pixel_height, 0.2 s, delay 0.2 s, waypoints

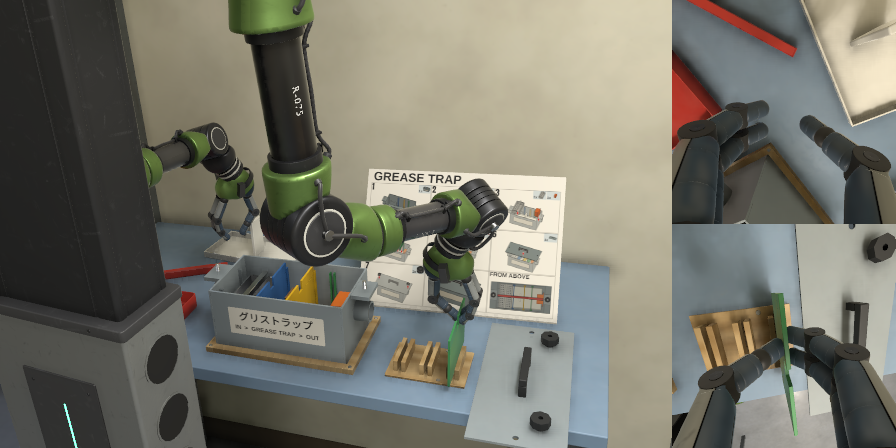R 184 721 1139, 18 98 7, 93 -15 -34, 0, tips 0 -6 144, 12 8 146, -12 8 146. L -279 698 1505, -14 99 2, 85 11 52, 28, tips 0 23 146, 12 -22 147, -12 -22 147. Base. Camera 831, -3 42 91, 100 6 0

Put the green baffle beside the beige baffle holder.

R463317100505500514501t500529481i500475486m500474485 L233230132500500500501t500500500i500499500m500500500 B500500500
